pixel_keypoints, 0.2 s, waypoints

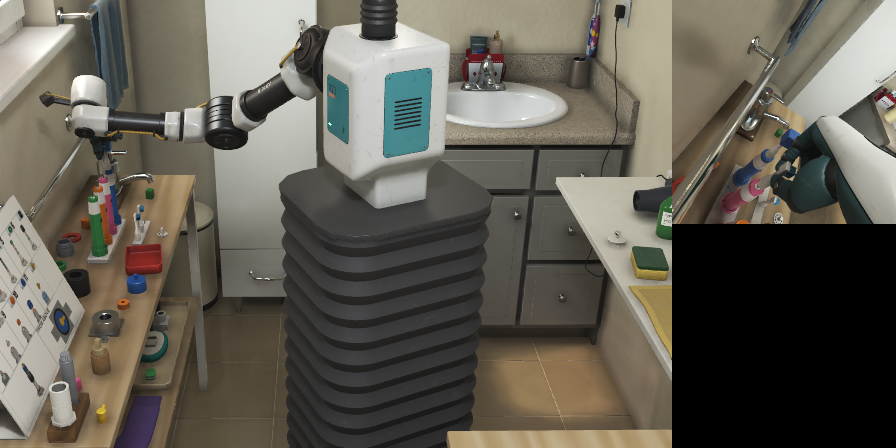R -569 -172 2162, -6 86 51, 4 -50 86, 0, tips 16 38 123, 16 55 124, 7 45 62, -10 43 56, -22 42 51. Base. Camera 1040, 0 -90 -44

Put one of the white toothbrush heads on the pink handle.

R262328501264400501267394501t500510497i501490496m500499500r500500500l500500500 B500500500
